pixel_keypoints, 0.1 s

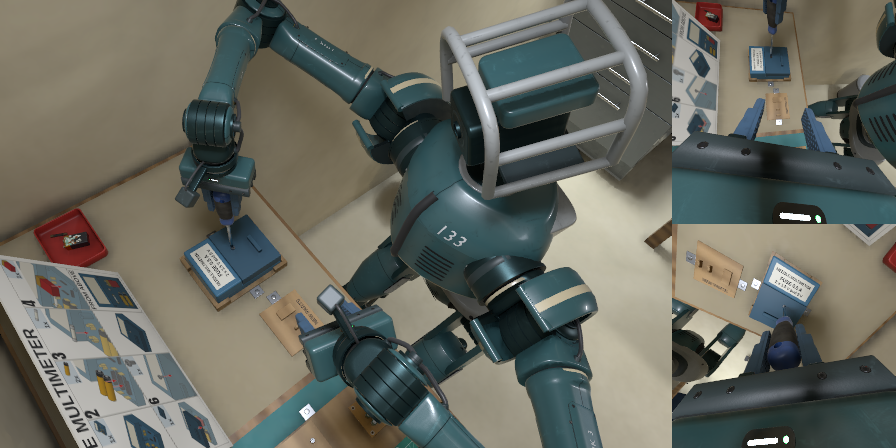R -198 -33 886, -9 53 84, -98 -18 1, 33. L -19 129 712, -36 -20 91, 90 -31 29, 52. Base. Camera 970, 10 -52 -85

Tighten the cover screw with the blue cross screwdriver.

R382407500395468504384473497 L519686500 B500500500
